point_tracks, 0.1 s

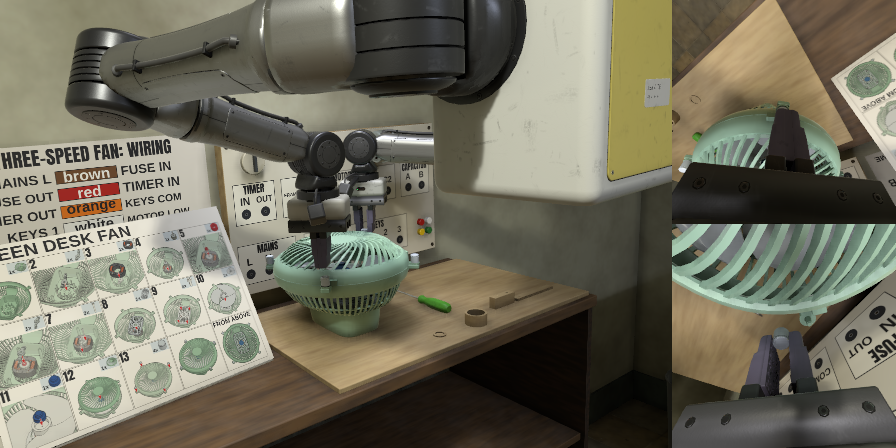R 64 5 1229, 6 98 20, -97 2 23, 14. L -22 58 933, 6 98 20, -98 2 19, 0. Base. Camera 431, -6 -98 -20
0: (361.3, 170.6, 1.205)
1: (372.1, 225.2, 1.225)
2: (356.7, 225.4, 1.233)
10: (316.7, 186.0, 0.909)
11: (315.6, 257.7, 0.935)
12: (327.4, 257.6, 0.931)
base: (0.000, 0.000, 0.000)

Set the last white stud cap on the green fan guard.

0: (350.2, 166.8, 1.208)
1: (360.0, 221.3, 1.229)
2: (346.9, 221.6, 1.235)
10: (316.7, 185.9, 0.909)
11: (315.6, 257.6, 0.935)
12: (327.5, 257.5, 0.931)
